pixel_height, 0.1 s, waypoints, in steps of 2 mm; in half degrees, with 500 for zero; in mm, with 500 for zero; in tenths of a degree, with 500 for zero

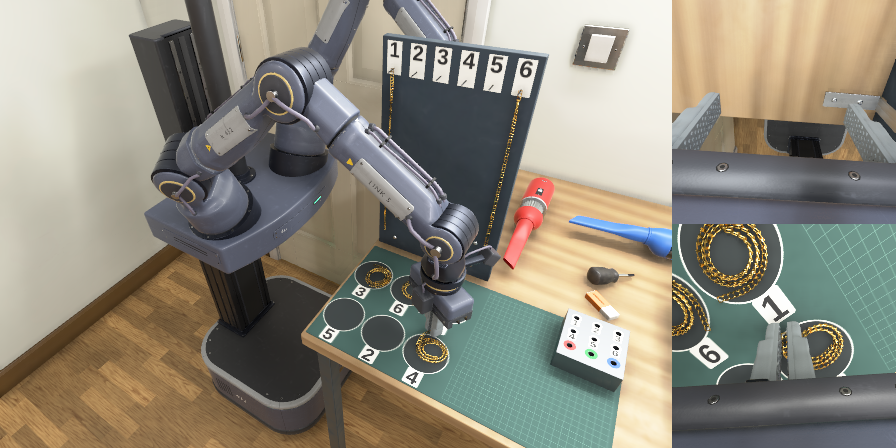R 143 637 463, 0 100 1, 43 1 -90, 5. L 218 539 816, 0 100 0, -54 0 -84, 110. Base. Camera 1521, -3 64 77, 100 5 0

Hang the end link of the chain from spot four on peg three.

R437303473513494491495 L443169491500500500500 B500500500
